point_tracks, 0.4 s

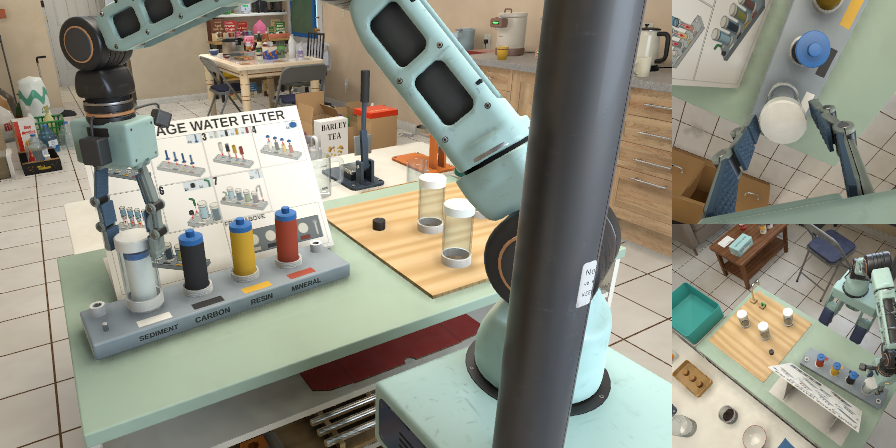R -303 22 815, 2 92 39, 94 11 -31, 68. Base. Camera 483, -2 -92 -39
0: (118.5, 160.4, 0.767)
1: (108.8, 234.2, 0.828)
2: (157.5, 241.3, 0.801)
base: (0.000, 0.000, 0.000)

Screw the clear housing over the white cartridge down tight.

0: (118.5, 160.2, 0.768)
1: (109.0, 241.8, 0.803)
2: (156.0, 233.3, 0.827)
